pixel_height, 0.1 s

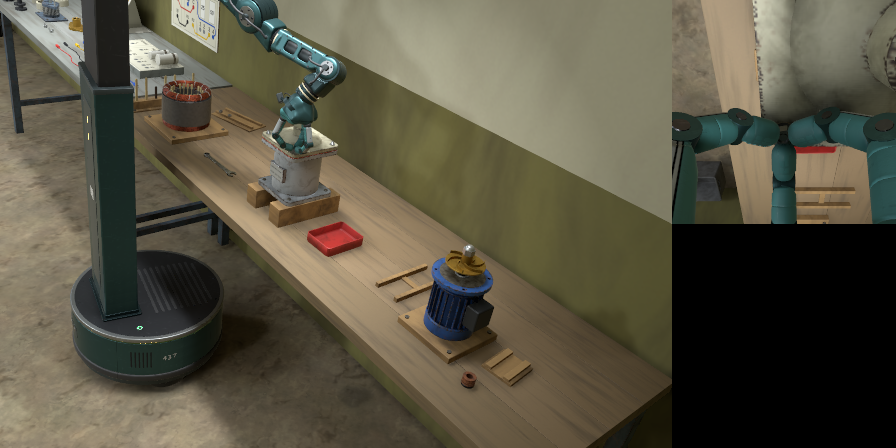R -10 760 1651, 0 100 0, 99 0 14, 9, tips 0 -13 137, 11 6 136, -10 6 136. Base. Camera 986, 7 51 86, 99 -13 0

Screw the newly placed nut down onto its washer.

R294150226500481500491t500499500i500500501m500500501
